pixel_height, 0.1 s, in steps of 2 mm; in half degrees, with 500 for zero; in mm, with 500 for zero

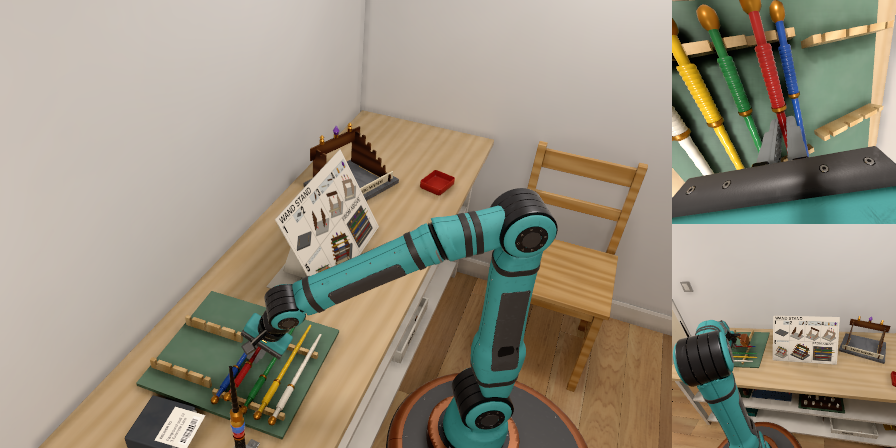R -179 1181 1017, -38 91 15, -85 -40 34, 9. Camera 2004, 1 60 80, 100 -2 0

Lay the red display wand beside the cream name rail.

R253350421500500500491
